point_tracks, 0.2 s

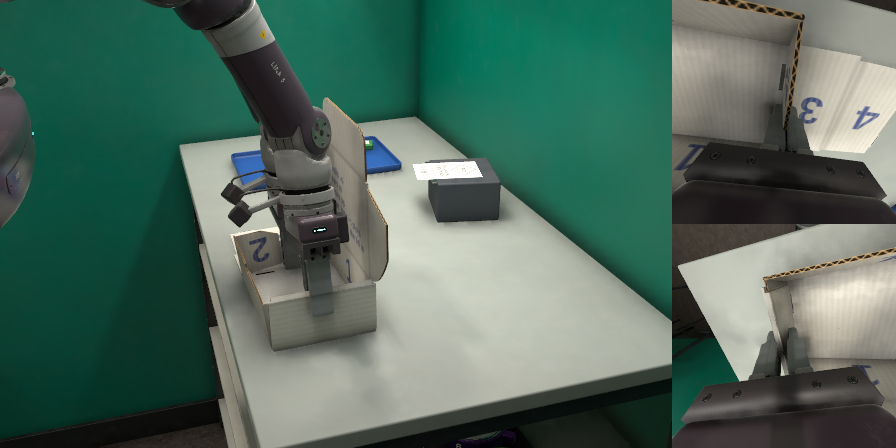R -21 104 1007, 11 97 20, -27 -17 95, 15. L -69 55 1218, 4 90 43, -26 -41 87, 6. Base. Camera 585, -4 -90 -43
0: (308.2, 213.0, 0.983)
1: (322.1, 305.8, 0.990)
2: (315.4, 298.7, 1.024)
10: (286.4, 188.1, 1.166)
11: (289.7, 254.0, 1.230)
12: (293.2, 261.4, 1.207)
base: (0.000, 0.000, 0.000)

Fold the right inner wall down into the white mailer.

0: (310.7, 216.3, 0.974)
1: (322.2, 310.3, 0.987)
2: (313.0, 296.8, 1.031)
10: (286.1, 195.8, 1.172)
11: (288.8, 261.2, 1.234)
12: (292.1, 268.3, 1.213)
